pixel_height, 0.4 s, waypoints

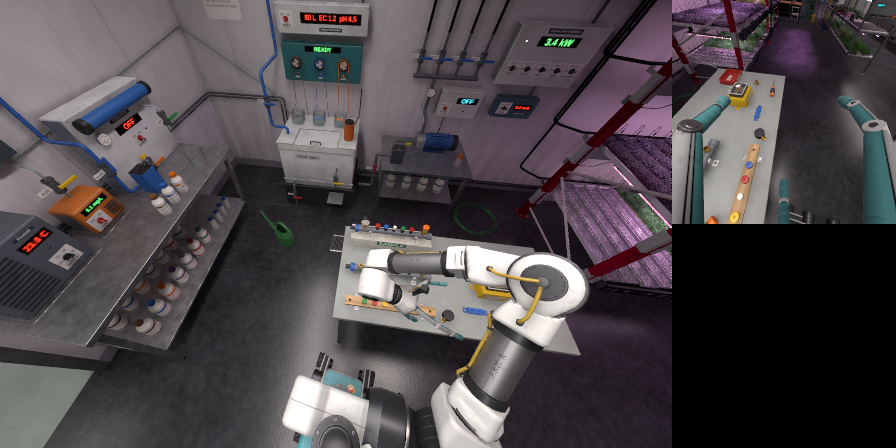R 342 766 212, 81 57 -9, -34 34 -88, 175, tips 0 -96 200, 83 48 200, -83 48 200. Base. Camera 1119, 0 80 60, 100 0 0

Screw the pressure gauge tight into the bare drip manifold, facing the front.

R440313352500500501500 B500498500
